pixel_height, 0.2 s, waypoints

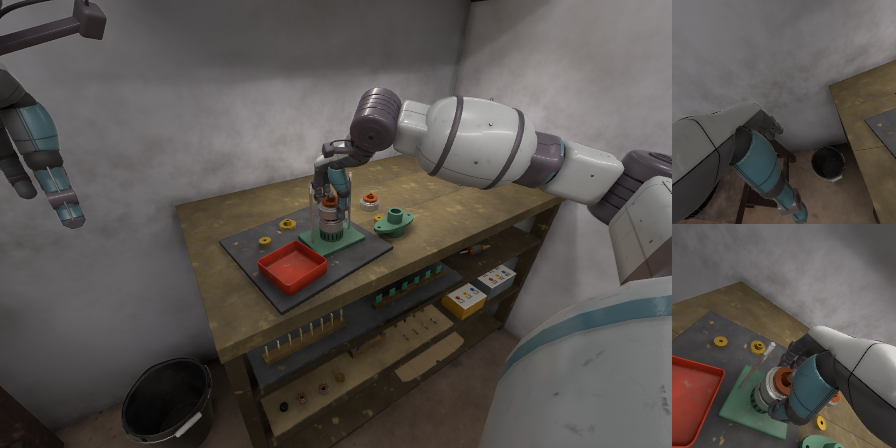R -9 335 623, -1 100 2, -52 -2 85, 50, tips 23 18 153, 35 90 154, 9 86 155. L -361 166 330, 0 100 0, 79 0 -61, 119, tips 22 14 152, 30 -130 154, 6 -130 154. Camera 448, 0 53 85, 100 0 0

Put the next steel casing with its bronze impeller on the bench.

R331202120500492500485t502539491i497481495m500484494 L050196282500500500500
